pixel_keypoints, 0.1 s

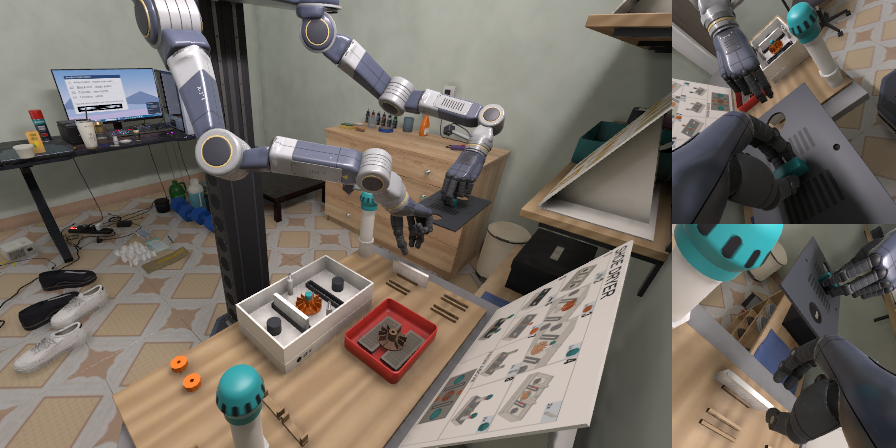R 178 52 775, 17 94 29, 69 -33 65, 28, tips 15 25 124, 24 68 125, 7 68 126, -10 40 66, -21 39 60. L 325 -67 907, -4 88 48, 68 -33 65, 9, tips 15 -35 124, 24 -59 125, 6 -59 125, -10 -41 59, -20 -38 54. Base. Camera 529, 4 -88 -48

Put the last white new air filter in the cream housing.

R570474532571549529580537528t500500500m500501500r500500499l500500500 L623402499615461496612464503t502481493i498509497m499510495r500500499l500500500 B500500500
